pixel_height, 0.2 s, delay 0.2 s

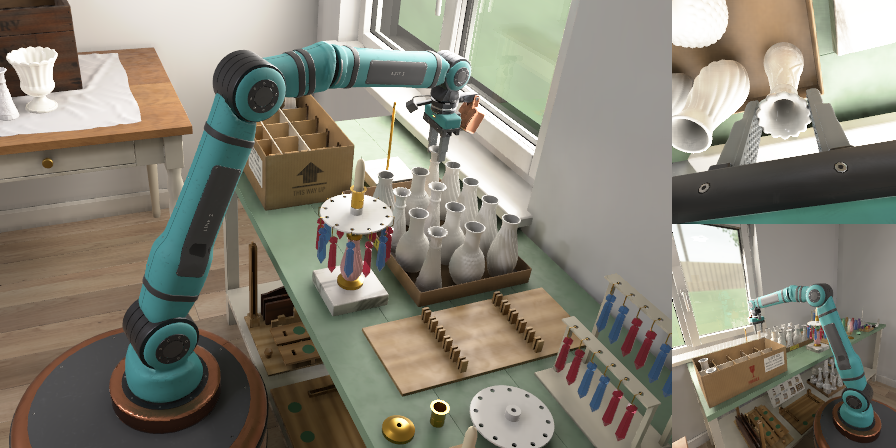R 313 815 1602, 0 100 0, -36 0 93, 41. Base. Camera 962, 3 55 83, 100 -6 0

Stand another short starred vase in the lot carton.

R437136191500500500490 B500500500
